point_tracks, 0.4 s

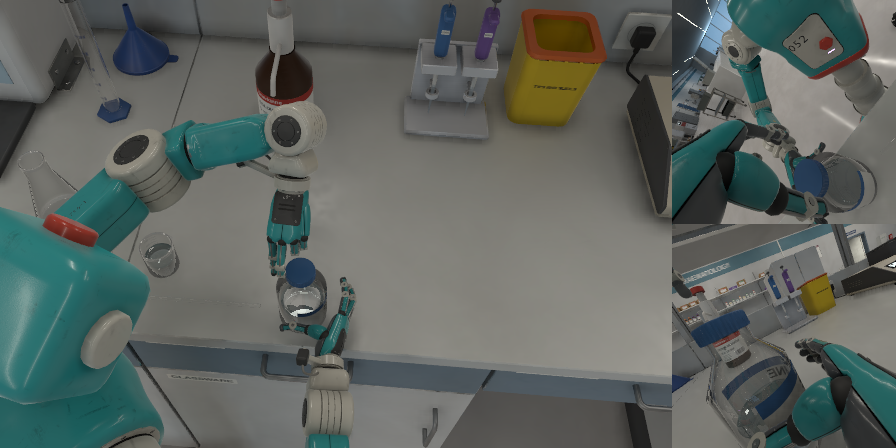R -37 111 840, -61 -58 54, 78 -56 28, 63, tips 10 -23 71, 14 86 72, 2 86 73, -8 86 70, -20 82 56. L -69 32 755, -1 57 82, 14 -81 56, 59, tips 10 4 82, 15 -63 84, 4 -66 83, -7 -27 43, -15 -26 38. Camera 1720, 2 -56 -83
0: (362.5, 359.2, 0.776)
1: (286.3, 317.4, 0.828)
2: (332.3, 283.1, 0.852)
3: (0.010, -0.023, 0.071)
4: (0.014, 0.086, 0.072)
5: (0.002, 0.086, 0.073)
6: (-0.008, 0.086, 0.070)
7: (-0.020, 0.082, 0.056)
10: (275.1, 190.8, 0.656)
11: (287.3, 222.8, 0.777)
12: (275.8, 274.1, 0.732)
13: (0.010, 0.004, 0.082)
14: (0.015, -0.063, 0.084)
15: (0.004, -0.066, 0.083)
16: (-0.007, -0.027, 0.043)
17: (-0.015, -0.026, 0.038)

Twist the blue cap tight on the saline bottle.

0: (391.8, 384.3, 0.732)
1: (308.9, 339.3, 0.784)
2: (356.4, 302.0, 0.808)
3: (0.009, -0.024, 0.071)
10: (253.3, 172.4, 0.643)
11: (268.9, 207.9, 0.764)
12: (256.1, 259.1, 0.720)
13: (0.010, 0.005, 0.082)
14: (0.015, -0.066, 0.083)
17: (-0.014, -0.026, 0.039)
